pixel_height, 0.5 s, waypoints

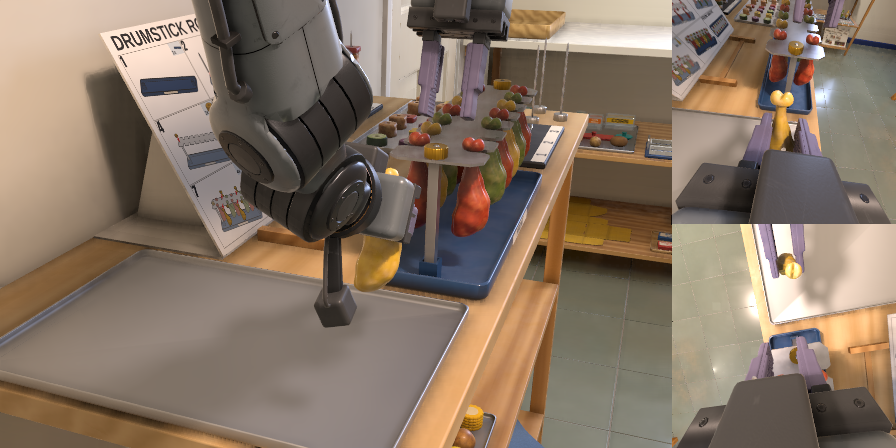R 115 183 808, -13 94 -32, -93 0 37, 32. L 47 263 700, 33 45 83, 92 5 -39, 31. Base. Camera 397, 0 36 93, 100 0 0

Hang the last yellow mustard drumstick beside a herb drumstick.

R446112217 L440170167553500480496 B500500500
